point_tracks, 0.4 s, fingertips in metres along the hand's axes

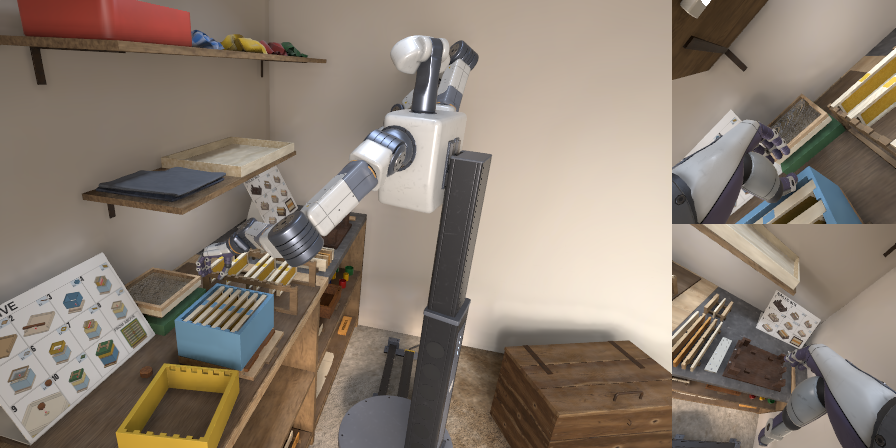R 169 -307 1847, -5 93 36, -86 -22 46, 96, tips 15 -12 123, 21 106 124, 4 106 125, -13 107 122, -28 104 102. L -384 156 1299, -28 89 37, 90 38 -22, 29, tips 15 -26 124, 21 -70 125, 4 -71 125, -13 -68 122, -28 -70 109. Base. Camera 835, 5 -93 -36
0: (374.8, 127.8, 1.804)
1: (384.4, 156.8, 1.821)
2: (361.1, 153.0, 1.874)
3 thumb: (0.015, -0.012, 0.123)
4 index: (0.021, 0.106, 0.124)
5 middle: (0.004, 0.106, 0.125)
6 ring: (-0.013, 0.107, 0.122)
7 little: (-0.028, 0.104, 0.102)
10: (220.6, 239.2, 1.255)
11: (220.2, 275.4, 1.294)
12: (207.3, 269.1, 1.305)
13 thumb: (0.015, -0.026, 0.124)
14 index: (0.021, -0.070, 0.125)
15 middle: (0.004, -0.071, 0.125)
16 ring: (-0.013, -0.068, 0.122)
17 little: (-0.028, -0.070, 0.109)
base: (0.000, 0.000, 0.000)

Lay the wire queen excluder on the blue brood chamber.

0: (374.9, 127.8, 1.804)
1: (384.4, 156.8, 1.821)
2: (361.1, 152.9, 1.874)
10: (199.6, 242.8, 1.287)
11: (195.6, 275.6, 1.334)
12: (185.4, 268.9, 1.342)
13 thumb: (0.015, -0.027, 0.124)
14 index: (0.021, -0.066, 0.125)
15 middle: (0.003, -0.068, 0.125)
16 ring: (-0.013, -0.067, 0.122)
17 little: (-0.028, -0.069, 0.109)
